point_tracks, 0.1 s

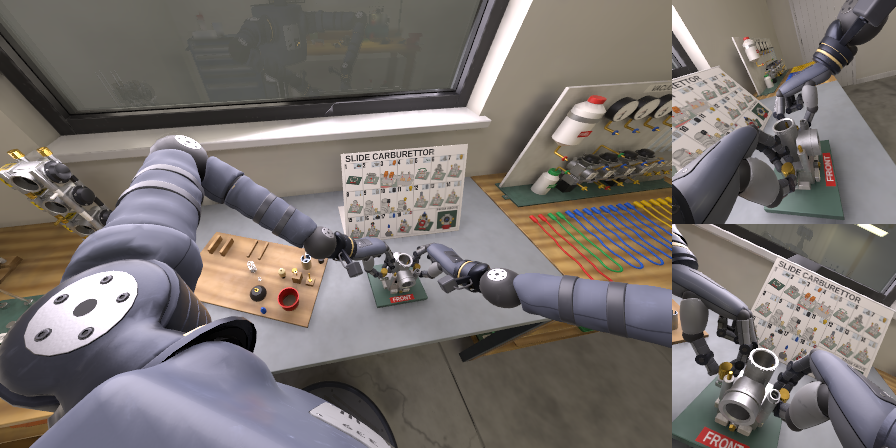R 226 122 627, -31 48 82, -13 -88 46, 12, tips 15 33 124, 24 58 125, 6 63 126, -10 42 57, -22 41 52. L 129 130 619, 38 73 58, -80 57 -19, 12, tips 17 -34 123, 24 -63 125, 5 -59 124, -10 -43 56, -22 -42 51. Base. Head 32 48. Camera 633, 0 -67 -74
0: (446.8, 250.2, 0.528)
1: (417.7, 272.1, 0.619)
2: (414.3, 261.0, 0.634)
3: (0.015, 0.033, 0.124)
4: (0.024, 0.058, 0.125)
5: (0.006, 0.063, 0.126)
6: (-0.010, 0.042, 0.057)
7: (-0.022, 0.041, 0.052)
10: (369.0, 240.4, 0.550)
11: (377.2, 273.6, 0.615)
12: (386.1, 266.5, 0.622)
13: (0.017, -0.034, 0.123)
14: (0.024, -0.063, 0.125)
15: (0.005, -0.059, 0.124)
16: (-0.010, -0.043, 0.056)
17: (-0.022, -0.042, 0.051)
base: (0.000, 0.000, 0.000)
head: (0.566, 0.838)

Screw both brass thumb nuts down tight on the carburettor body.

0: (447.3, 245.0, 0.538)
1: (419.7, 271.3, 0.622)
2: (412.6, 259.6, 0.637)
3: (0.015, 0.030, 0.124)
4: (0.024, 0.061, 0.125)
5: (0.006, 0.066, 0.126)
6: (-0.009, 0.042, 0.058)
7: (-0.021, 0.040, 0.053)
10: (368.8, 244.7, 0.541)
11: (378.6, 275.0, 0.613)
12: (385.6, 265.2, 0.624)
13: (0.017, -0.033, 0.123)
14: (0.024, -0.064, 0.125)
15: (0.006, -0.061, 0.124)
16: (-0.009, -0.042, 0.056)
